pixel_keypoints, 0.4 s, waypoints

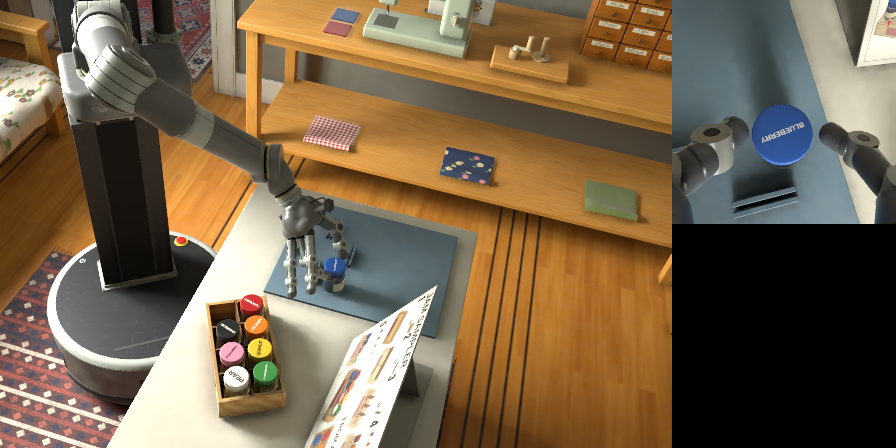R -8 89 1664, 52 81 28, -52 56 -65, 57, tips 0 -41 175, 30 122 159, 0 39 178, -30 125 157. Base. Camera 2087, 8 -72 -69

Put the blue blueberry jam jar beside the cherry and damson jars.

R468496503505542504486574501t500499500i500504496m500500500r500499501 B500500500
